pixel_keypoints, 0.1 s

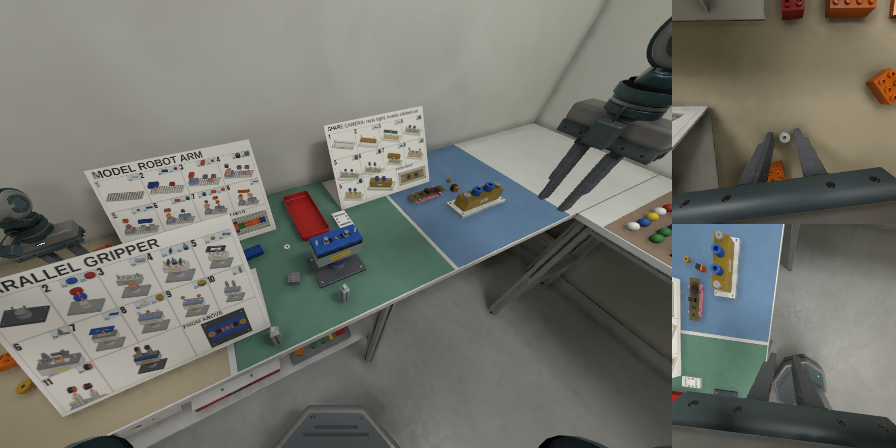R 439 -51 473, 0 70 72, 42 65 -63, 28. L -729 139 700, 0 69 72, -84 39 -37, 37. Base. Head 0 46. Camera 613, 0 -69 -72

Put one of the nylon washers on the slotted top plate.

R766376500 L219531499247573506260564493 B500500500
